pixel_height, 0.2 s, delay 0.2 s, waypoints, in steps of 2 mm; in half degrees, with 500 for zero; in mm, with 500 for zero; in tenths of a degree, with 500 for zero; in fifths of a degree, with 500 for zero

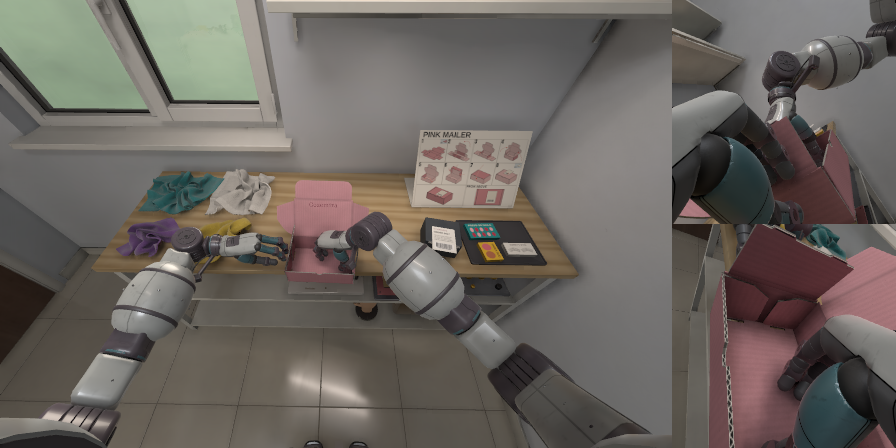R -14 731 452, 0 100 -1, -82 0 57, 56, tips 21 20 153, 30 96 154, 6 96 154. L -187 676 428, 69 72 9, -72 69 -7, 28, tips 21 -34 153, 30 -79 154, 6 -85 155. Base. Head 1 50. Camera 1514, 0 76 64, 100 0 0

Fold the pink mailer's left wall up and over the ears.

R332262385497500496503t500500501i500506501m500501500 L284252421498507502505t500501500i500496501m500499500 B500500500 E498499
